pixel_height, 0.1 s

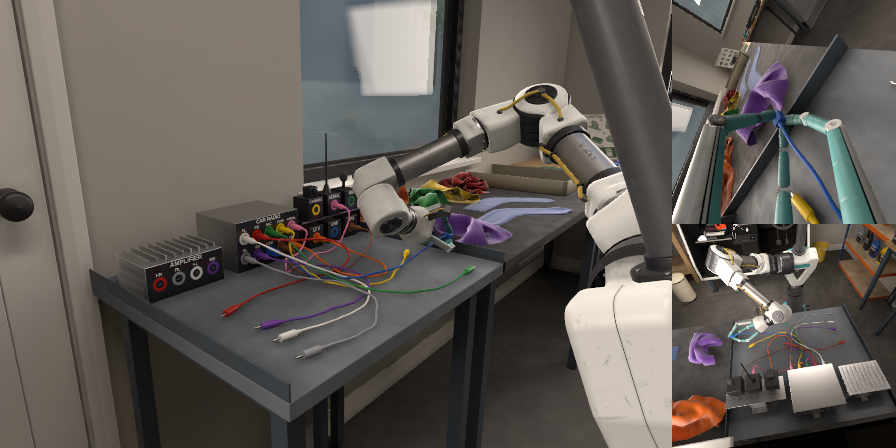R 265 325 1057, 60 41 69, -26 91 -31, 8, tips 0 -21 199, 4 3 199, -5 3 199. Base. Camera 357, 0 26 97, 100 0 0

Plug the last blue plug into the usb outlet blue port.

R444236038500493500492t500505499i494496498m505497498 B500500500
